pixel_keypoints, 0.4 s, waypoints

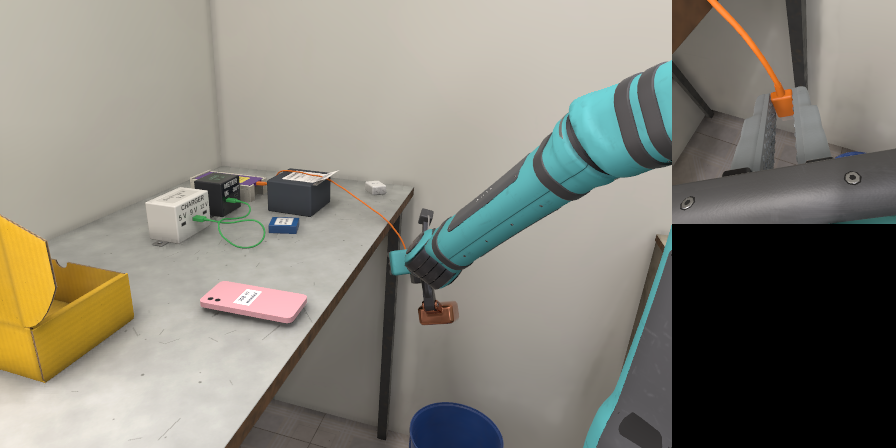R 156 81 1077, -7 9 99, 99 -12 8, 15. Base. Camera 1248, 1 -93 -36

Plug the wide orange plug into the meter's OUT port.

R580496463571524463581524459 B500500500
